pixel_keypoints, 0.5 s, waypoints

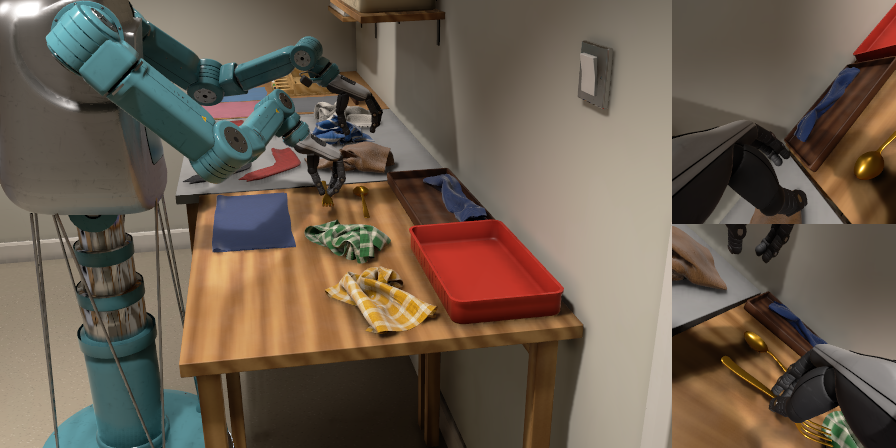R -22 -79 1723, 4 93 37, 100 -4 0, 2, tips 15 38 125, 22 54 126, 4 55 125. L 58 -236 1853, 14 92 36, -99 11 11, 48, tips 15 -16 124, 21 -78 126, 4 -78 125. Base. Camera 603, -3 -93 -37

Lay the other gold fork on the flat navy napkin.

R475373495473448495479449495t503519493i498487495m500494497 L517293493508369493538363494t500500500i500500500m500501500 B500500500
